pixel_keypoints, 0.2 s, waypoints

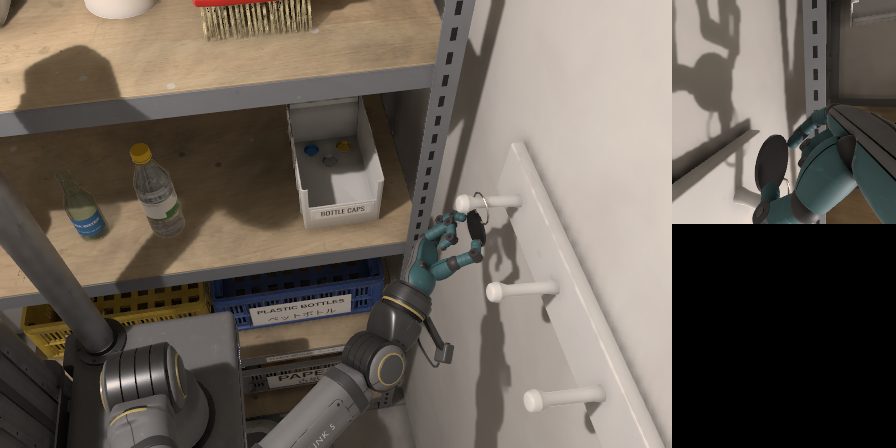R 180 4 792, 77 -57 -28, -18 -62 76, 27, tips 13 13 91, 13 67 92, 5 37 54. Camera 956, 0 -58 -82

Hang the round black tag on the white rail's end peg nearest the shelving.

R563579500644523498629486503t500497500i500503500m500500501
